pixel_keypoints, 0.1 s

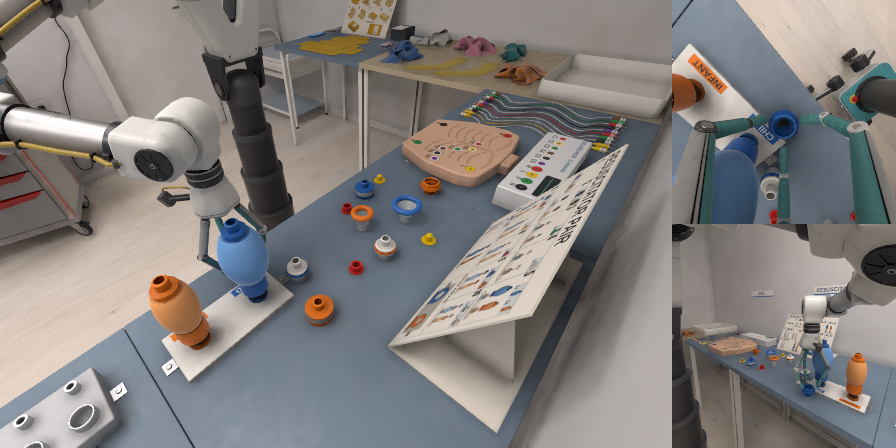R -206 74 670, 6 74 67, 42 -62 66, 57, tips 0 -35 199, 30 17 199, -30 17 199. Base. Camera 540, -6 -74 -67

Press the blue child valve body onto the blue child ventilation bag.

R386491508393572512412539502t500506499i493496499m507496499 B500500500
